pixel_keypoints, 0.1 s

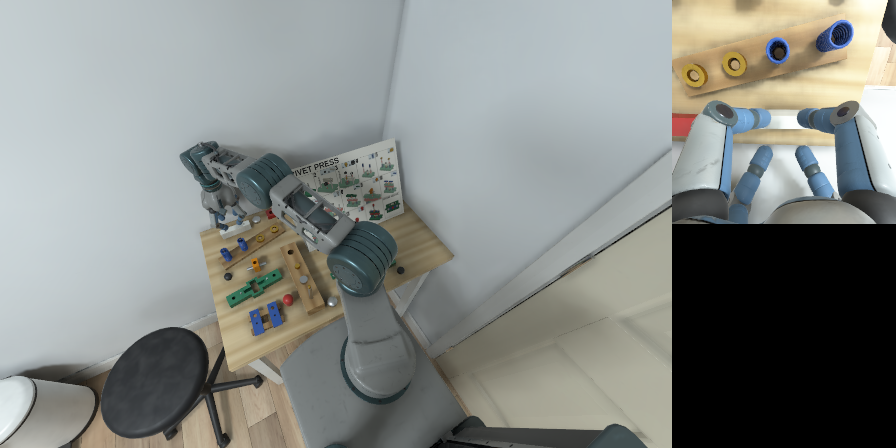R -381 -18 913, 1 62 78, -96 -21 18, 48, tips 0 -34 157, 34 0 157, 0 33 157, -33 0 157. Base. Head -28 52. Camera 794, 0 -62 -79

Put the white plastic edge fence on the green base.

R384464526405500524387493525i500500500m500500500r500500500 B500500500 E501500
